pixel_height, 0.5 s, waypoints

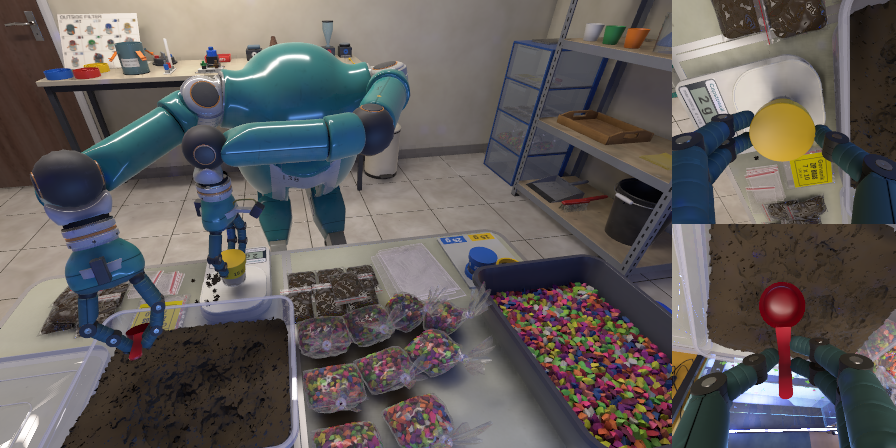R -288 417 323, 21 92 -33, 86 -2 50, 8, tips 0 -13 144, 12 13 146, -12 13 146. L -216 454 545, 0 100 -1, -10 -1 -99, 54, tips 0 35 145, 12 -35 147, -12 -36 146. Base. Camera 576, 0 56 83, 100 1 0

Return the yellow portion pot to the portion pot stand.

R133337159499509500492t500522489i500482492m500481491 L230253132500500500485t500481496i500515497m500515498 B500500500
